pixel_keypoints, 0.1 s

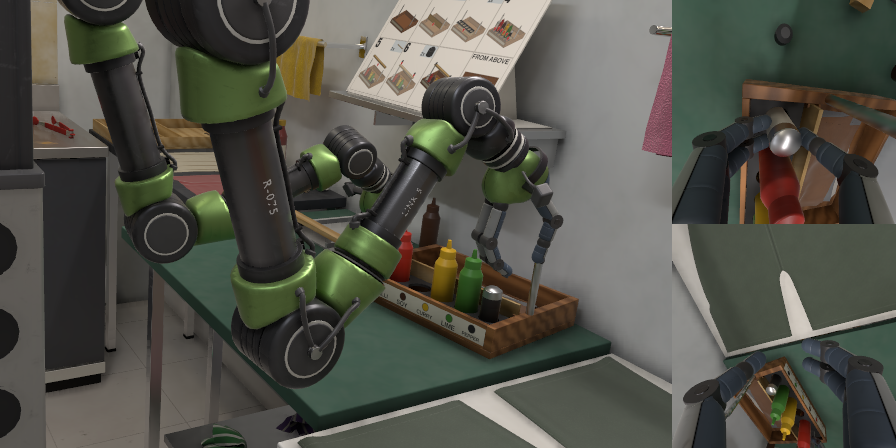R 250 46 1004, 14 92 36, -94 23 -24, 39, tips 0 -28 145, 12 27 146, -12 27 146. L 92 51 1420, 8 90 43, 71 -36 61, 25, tips 0 21 144, 12 -22 146, -12 -21 146. Base. Camera 532, 10 -95 -28

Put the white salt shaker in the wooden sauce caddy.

R677425500702540501661558500t500500500i500499500 L543453501553532499539544502t500501500i500499500m500499500 B500500500
